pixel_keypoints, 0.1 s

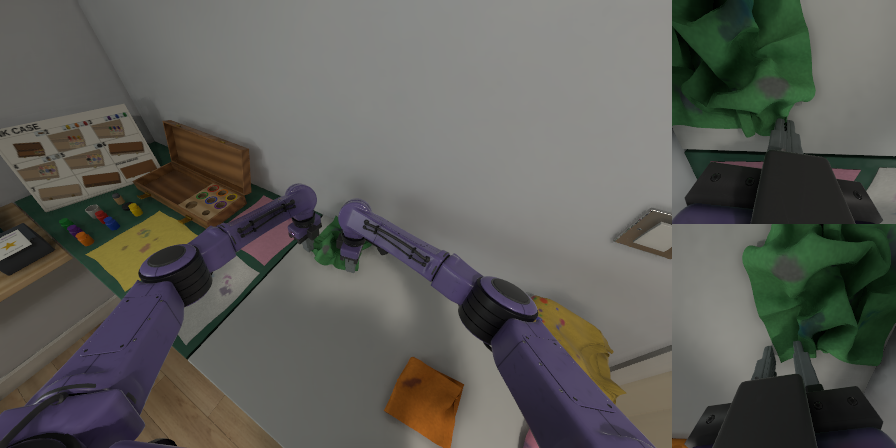R 50 122 765, 1 68 73, 33 -69 64, 28. L -92 74 824, 2 68 73, -67 55 -50, 2. Base. Head 6 46. Camera 1455, 0 -70 -72

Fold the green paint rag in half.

R517524512513569511517551511 L467496505470535507473531501 B500500500
